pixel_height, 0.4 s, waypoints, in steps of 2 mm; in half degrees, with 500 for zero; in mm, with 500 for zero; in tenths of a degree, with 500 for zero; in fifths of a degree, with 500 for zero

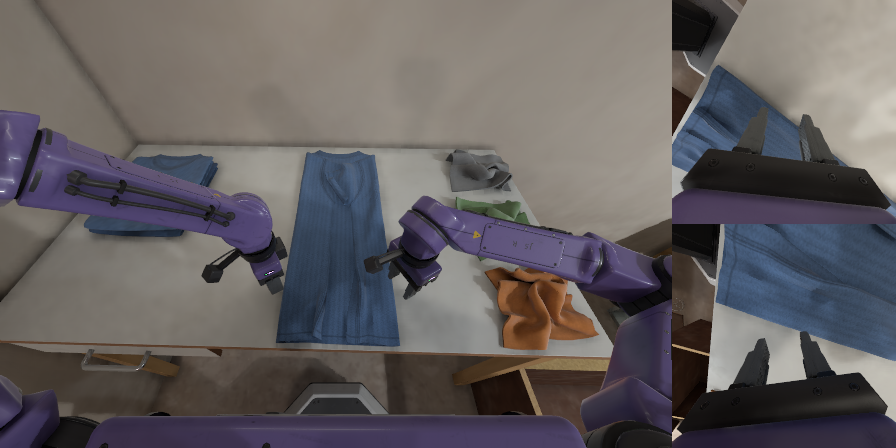R 147 517 242, 0 100 0, -49 0 87, 45. L -144 518 254, 0 100 0, -49 0 87, 44. Base. Head 0 52. Camera 1387, 0 78 62, 100 0 0

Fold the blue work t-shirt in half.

R392310428500545500503 L280307428500545500503 B500500500 E500500
